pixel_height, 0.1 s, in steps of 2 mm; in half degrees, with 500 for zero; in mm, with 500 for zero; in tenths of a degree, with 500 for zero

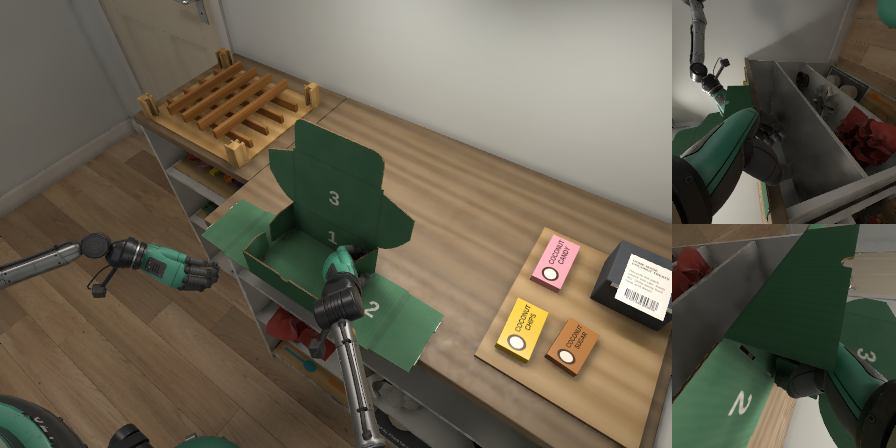R 20 732 456, 61 66 44, -66 11 74, 0, tips 14 38 124, 20 51 124, 5 51 124, -12 53 121, -28 52 109. L -338 784 505, 47 71 53, -75 1 66, 41, tips 15 -19 124, 21 -75 125, 4 -75 125, -13 -76 122, -27 -78 109. Base. Camera 1610, -4 78 63, 100 5 0

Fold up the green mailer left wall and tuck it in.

R362277434499500499500t503520492i501492497m500498499r500500500l501500501 L212271404500499500500t500500500i500500500m500501500r500501500l500500500 B500500500
